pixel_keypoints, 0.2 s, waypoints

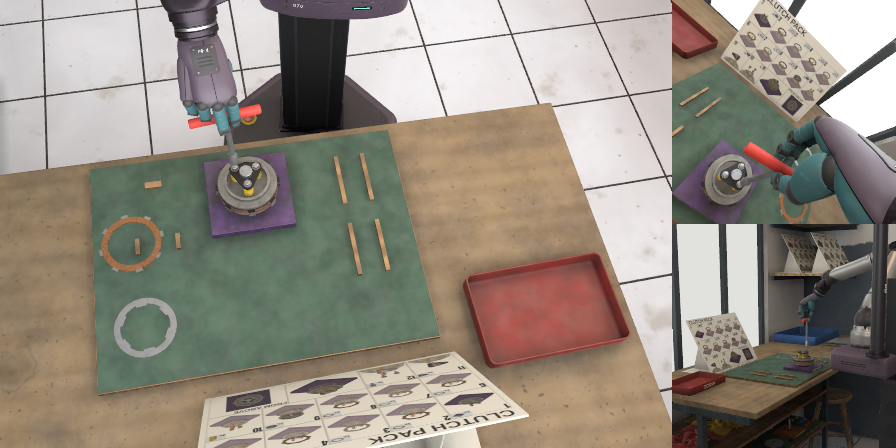R -166 -162 1026, -5 42 91, 26 88 -40, 8, tips 15 35 124, 24 57 125, 7 58 125, -10 43 56, -22 42 51. Base. Camera 1949, 4 -42 -90

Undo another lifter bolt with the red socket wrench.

R382265498390332497391349500t501516495i498492497m499493497r500499500l501499501 B500500500
